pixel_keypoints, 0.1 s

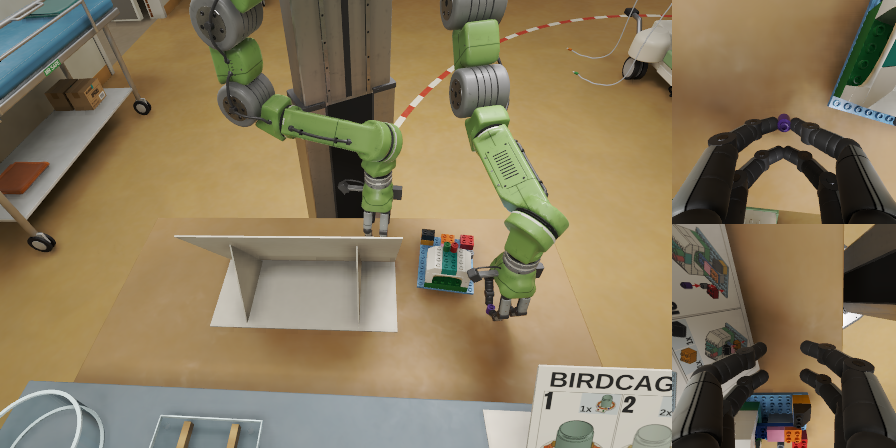R 103 8 985, 7 68 73, 19 -72 66, 36, tips 18 -26 146, 18 26 146, -18 26 147, -18 -27 146. L 345 172 843, 6 69 73, -5 -72 69, 10, tips 18 13 146, 18 -13 146, -18 -6 145, -18 5 145. Base. Camera 802, -7 -68 -73

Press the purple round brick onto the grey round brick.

R541449500539516500542491500t500499500i500501500m500500500r500501500 L671531527656578521658590529t500488494i500518492m500516491r500484491 B500500500
